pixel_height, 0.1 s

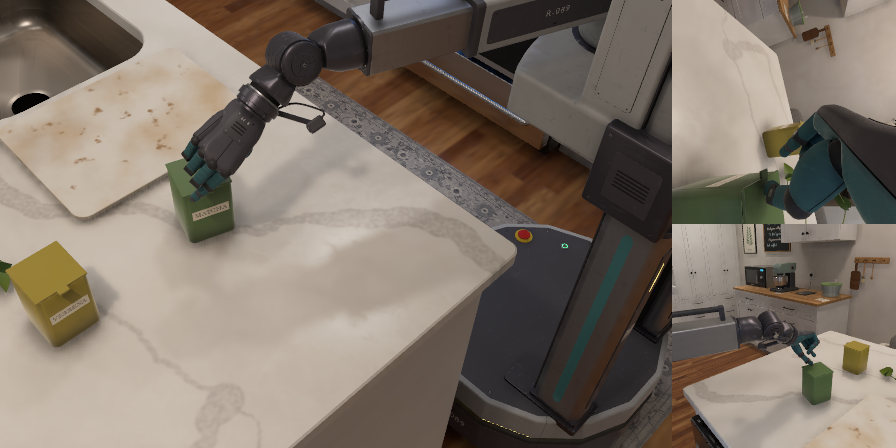R -178 859 835, -55 84 3, -31 -17 -93, 16, tips 14 23 122, 15 72 123, 7 37 87, -9 31 79, -18 32 70. Camera 991, 2 75 66, 100 -2 0

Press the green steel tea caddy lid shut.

R204187129500500500501t501500500i500500500m500500499r501500499l500500501
